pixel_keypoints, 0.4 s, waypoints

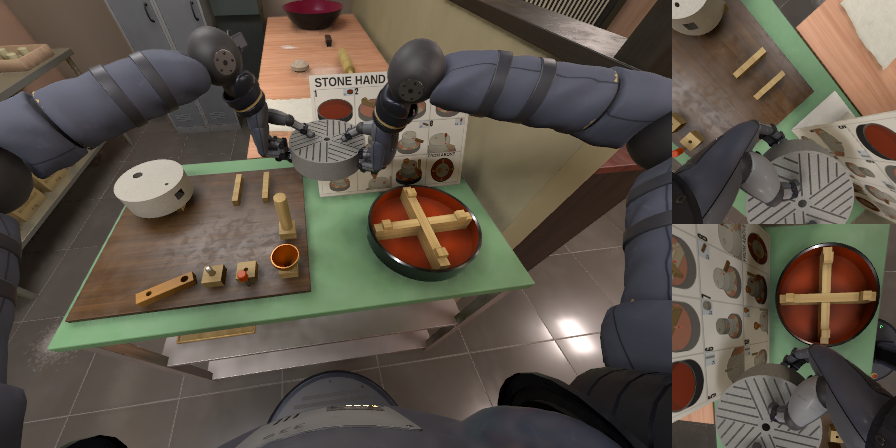R 38 -162 530, -68 -8 73, 55 61 57, 51, tips 16 18 124, 24 87 125, 6 82 126, -10 43 56, -22 41 51. L -76 -180 547, 83 18 53, 55 -42 -72, 52, tips 15 -16 124, 24 -86 125, 6 -81 126, -10 -43 56, -22 -42 51. Base. Head -7 52. Camera 527, 0 -62 -79

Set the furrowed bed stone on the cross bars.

R606407456547397487558427468t500518497i499478498m500484496r500500500l500500500 L453361508510385502495408487t501483497i499517499m500513497r500500500l500500500 B500500500
